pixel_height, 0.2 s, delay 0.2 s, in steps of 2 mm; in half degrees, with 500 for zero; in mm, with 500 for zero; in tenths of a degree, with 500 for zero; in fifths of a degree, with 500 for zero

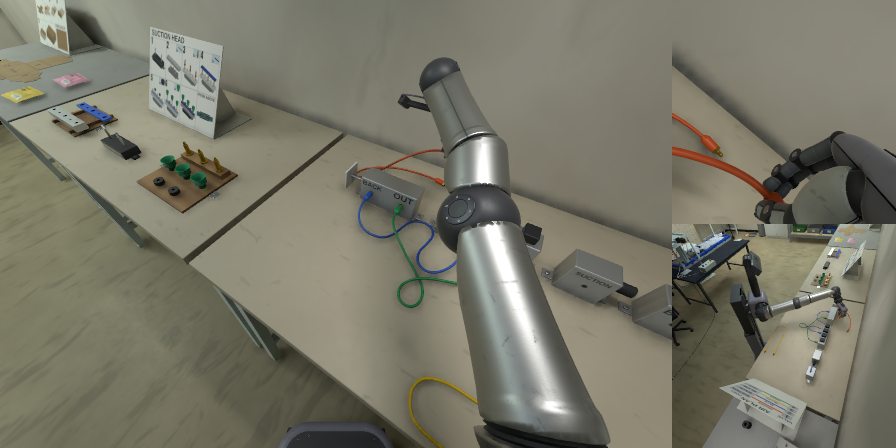R 274 363 546, 9 99 -13, 82 0 57, 8, tips 13 27 104, 19 45 104, 6 50 106, -8 36 48. Base. Head 0 49. Camera 1383, 0 75 66, 100 0 0

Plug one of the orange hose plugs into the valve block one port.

R451150511500500500492t500507498i500497499m499494497r500500500 E500500
